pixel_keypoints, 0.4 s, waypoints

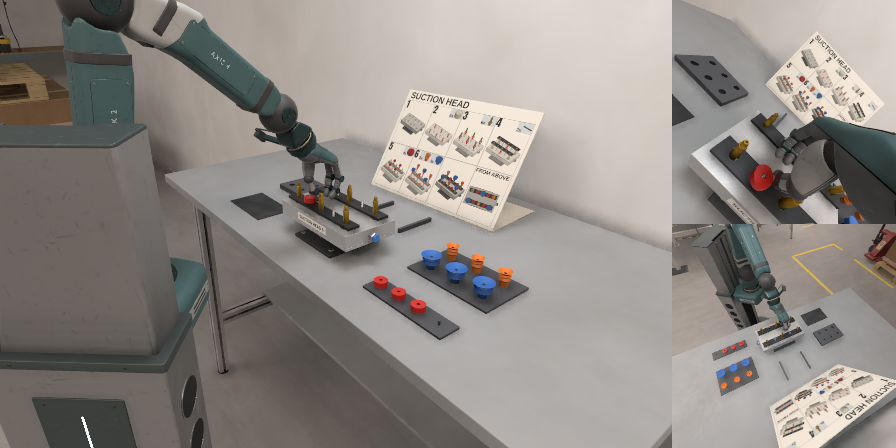R -34 -67 1091, 1 90 44, 75 -29 59, 17, tips 12 38 121, 24 70 125, 6 70 125. Base. Camera 511, -1 -90 -43

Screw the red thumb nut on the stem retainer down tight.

R481381500472462493493452506t502475505i500500500m500501500 B500500500
